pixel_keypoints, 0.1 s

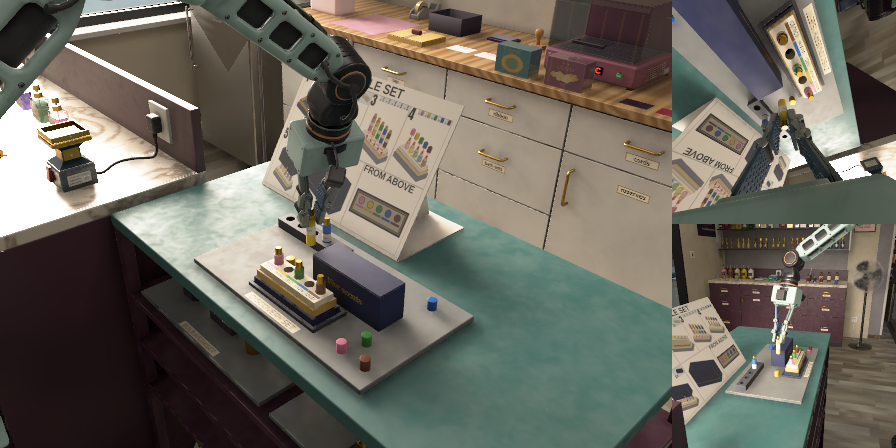R -39 -18 1039, -15 64 75, -90 22 -38, 14. Camera 645, 1 -87 -50

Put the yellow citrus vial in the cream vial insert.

R467422476466498477450504479
